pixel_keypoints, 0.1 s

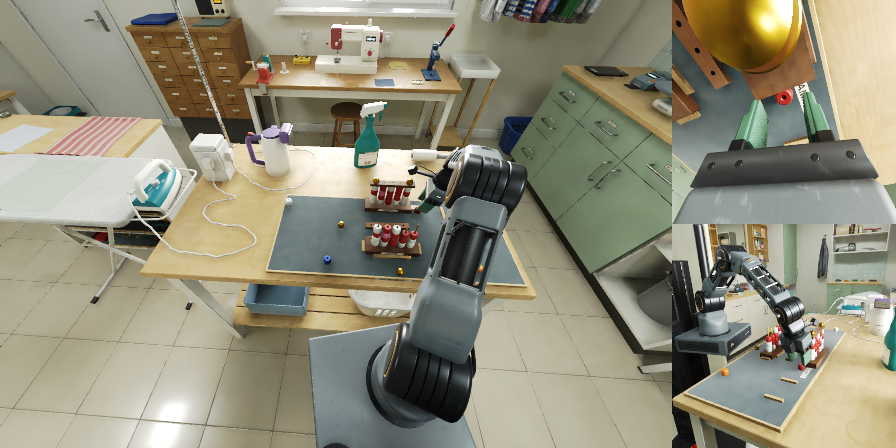R 309 -72 848, -27 55 79, 27 -75 61, 44. Base. Camera 672, 0 -63 -77

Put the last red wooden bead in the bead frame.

R607434503586479503587460503 B500500500
